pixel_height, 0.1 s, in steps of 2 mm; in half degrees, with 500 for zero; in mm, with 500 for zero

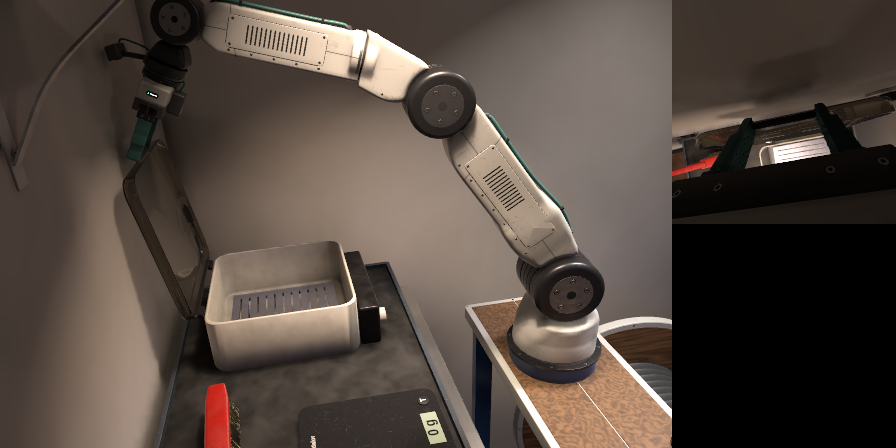R -357 234 905, -49 87 -6, -12 0 99, 70. Camera 1591, -4 41 91, 100 9 0

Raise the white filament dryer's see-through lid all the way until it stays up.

R139146678500500501518
